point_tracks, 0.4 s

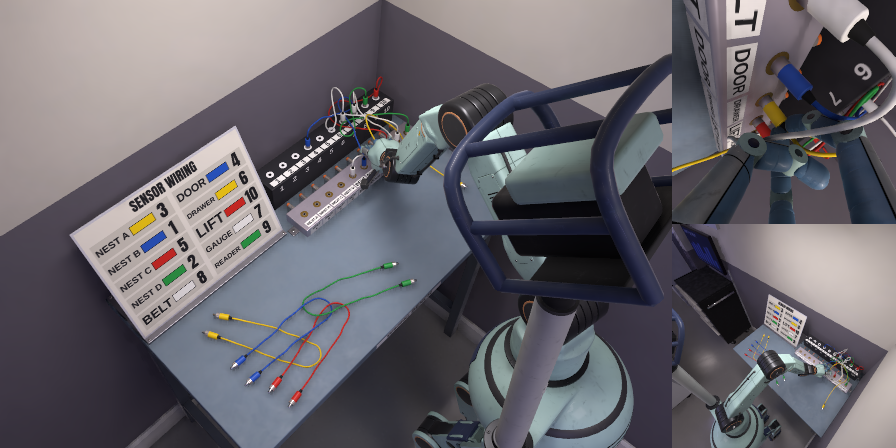R 111 -204 1615, -18 -29 94, -33 -88 -33, 14, tips 0 28 102, 7 6 142, -8 0 142. Base. Camera 1240, 0 -60 -80
0: (386.7, 156.8, 1.502)
1: (377.3, 154.5, 1.621)
2: (373.4, 142.9, 1.609)
3: (0.000, 0.028, 0.102)
4: (0.007, 0.006, 0.142)
5: (-0.008, 0.000, 0.142)
base: (0.000, 0.000, 0.000)

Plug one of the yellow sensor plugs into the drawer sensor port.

0: (386.6, 154.8, 1.498)
1: (377.4, 153.2, 1.618)
2: (373.2, 140.6, 1.605)
3: (0.000, 0.028, 0.100)
4: (-0.011, 0.000, 0.131)
5: (0.011, 0.000, 0.132)
